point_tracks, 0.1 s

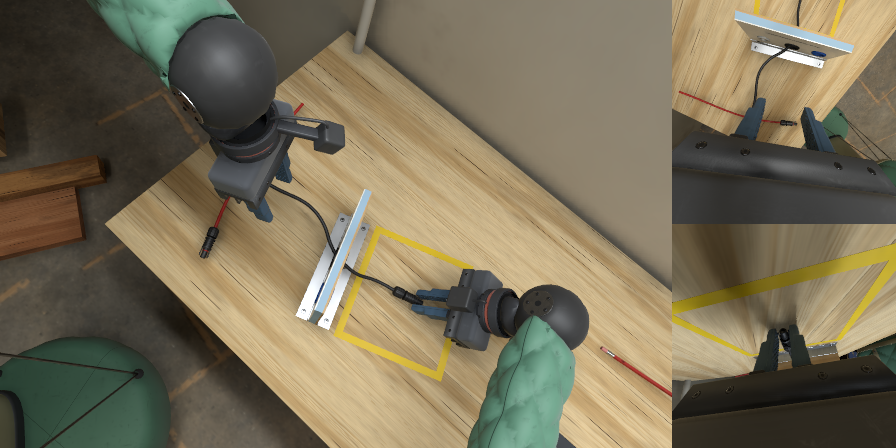R 145 131 722, -65 4 76, -37 86 -36, 16. L -80 -39 550, 6 41 91, -37 86 -36, 50. Camera 717, 13 -34 -93
0: (487.5, 309.7, 0.630)
1: (424.9, 291.5, 0.728)
2: (418.5, 311.4, 0.715)
10: (249.4, 136.9, 0.440)
11: (260.7, 215.9, 0.537)
12: (283.5, 170.4, 0.562)

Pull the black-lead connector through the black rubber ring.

0: (488.0, 309.9, 0.630)
1: (427.4, 285.7, 0.732)
2: (417.0, 317.9, 0.711)
10: (249.9, 137.2, 0.441)
11: (261.0, 216.0, 0.537)
12: (283.9, 170.6, 0.562)
